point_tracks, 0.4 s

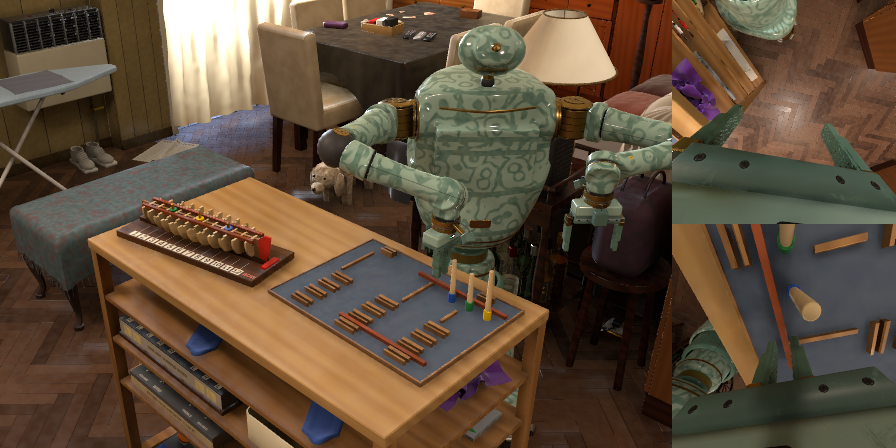R 258 114 1835, -2 87 49, -71 33 -62, 18. L 638 54 1865, 1 88 47, 100 0 -1, 110. Base. Camera 1016, -1 -88 -47
0: (444.0, 226.8, 1.776)
1: (444.2, 266.2, 1.847)
2: (434.7, 271.9, 1.823)
10: (596.3, 201.5, 1.809)
11: (614.7, 244.2, 1.865)
12: (562.9, 244.5, 1.866)
base: (0.000, 0.000, 0.000)

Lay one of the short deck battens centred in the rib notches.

0: (443.6, 230.8, 1.782)
1: (443.9, 269.9, 1.852)
2: (434.4, 275.6, 1.829)
10: (596.2, 201.4, 1.809)
11: (614.6, 244.2, 1.865)
12: (562.8, 244.4, 1.866)
